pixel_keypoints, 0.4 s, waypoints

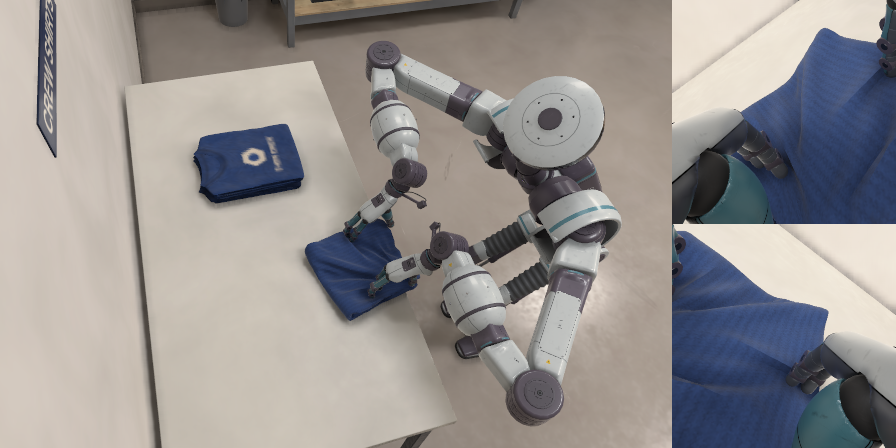R 118 20 1805, -4 56 83, -92 30 -24, 119, tips 21 -12 152, 30 131 152, 6 135 153. L 187 191 1690, -6 57 82, 97 -16 17, 97, tips 24 -5 156, 29 -108 156, 6 -138 153. Base. Camera 1509, 6 -57 -82

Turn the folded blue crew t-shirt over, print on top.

R538476500552498500516516501t500500500i500485505m500491502 L563562502579584503538597502t498532491i502464492m499509502 B500500500
